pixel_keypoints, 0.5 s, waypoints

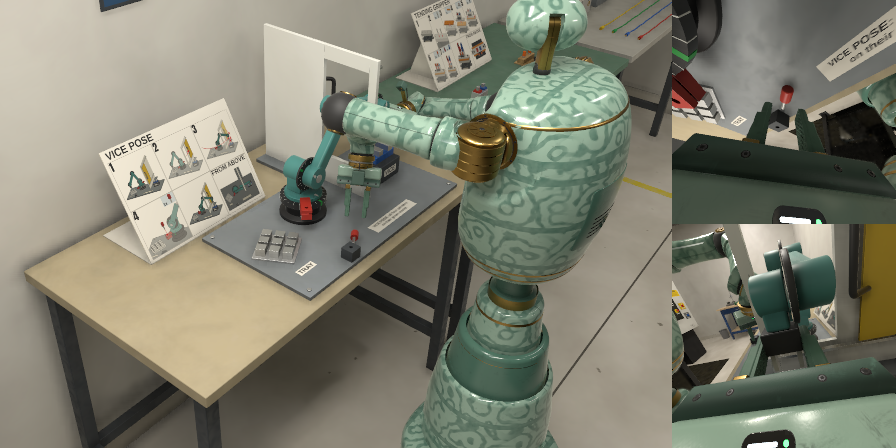R 123 -286 2149, -61 37 -70, -79 -38 49, 42. L 52 -30 1948, -10 98 17, 99 11 -10, 34. Base. Camera 2013, 4 -82 -57

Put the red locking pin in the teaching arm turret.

R564335500549355501534348499 L522431504529499504509497503 B500500500
